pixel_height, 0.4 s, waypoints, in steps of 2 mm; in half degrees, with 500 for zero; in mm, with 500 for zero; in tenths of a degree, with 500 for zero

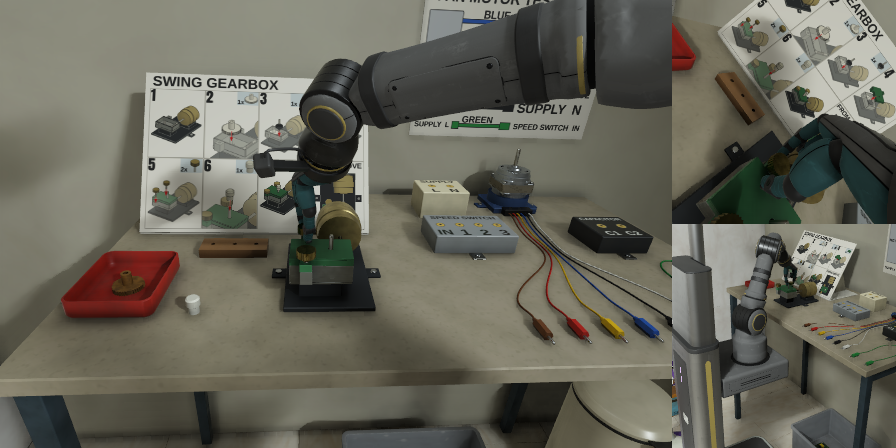R -33 242 496, 1 100 -1, -26 1 96, 15, tips 13 20 104, 13 59 105, 5 37 54. Base. Camera 1179, 2 42 91, 100 -4 0

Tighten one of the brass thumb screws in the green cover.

R305226470500384501501t500500500i500500500m500500500
